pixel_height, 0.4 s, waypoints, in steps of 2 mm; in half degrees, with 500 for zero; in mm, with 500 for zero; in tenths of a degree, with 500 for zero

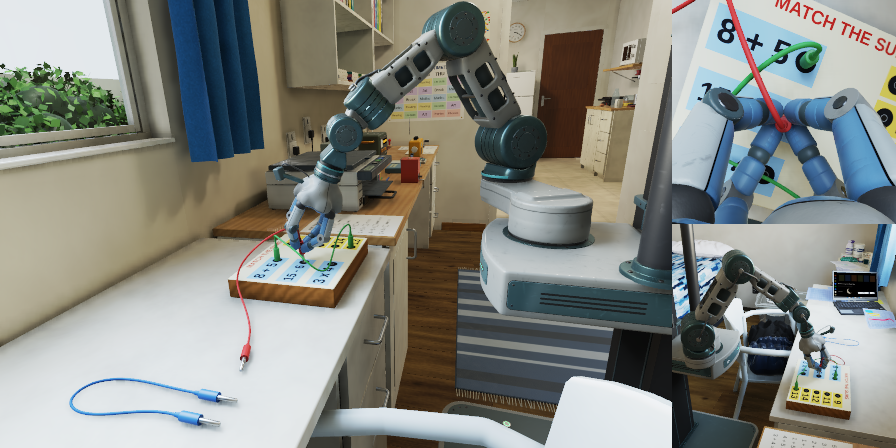R -95 295 820, -41 91 5, 61 23 76, 10, tips 0 -14 157, 14 0 156, 0 15 157, -16 0 156. Base. Camera 1140, -2 30 95, 100 5 0

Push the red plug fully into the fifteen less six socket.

R303241422491499511490t500510495i486500493m500484491r514500492 B500500500
